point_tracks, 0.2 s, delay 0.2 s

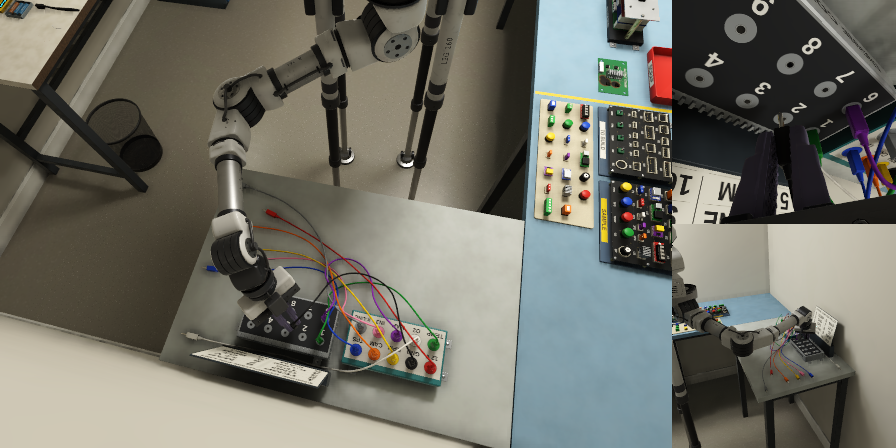R -95 208 861, 39 69 61, 74 -62 24, 11. Base. Camera 952, -5 -40 -92
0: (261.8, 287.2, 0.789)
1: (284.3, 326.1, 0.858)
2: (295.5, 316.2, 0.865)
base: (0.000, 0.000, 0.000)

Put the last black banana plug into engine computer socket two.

0: (266.1, 293.2, 0.796)
1: (292.0, 332.2, 0.858)
2: (299.4, 325.8, 0.863)
